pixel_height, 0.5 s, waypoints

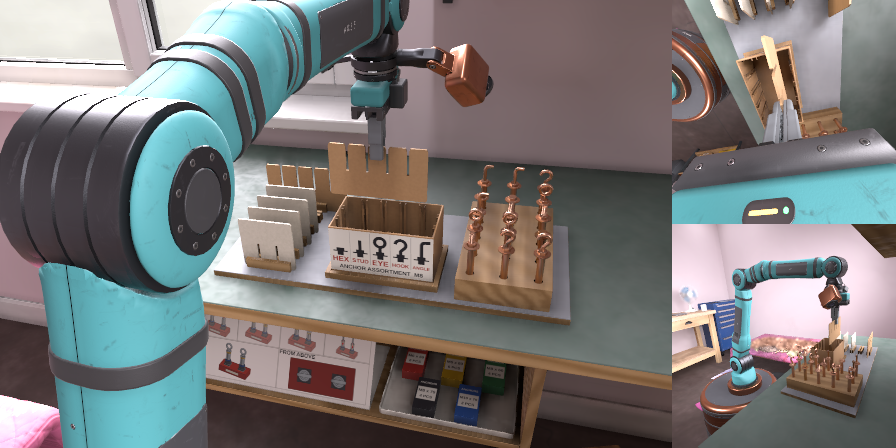R 39 403 862, 0 100 0, 30 0 96, 2. Base. Camera 613, -3 53 85, 100 6 0

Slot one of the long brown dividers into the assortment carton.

R388186152500500499498 B500500500
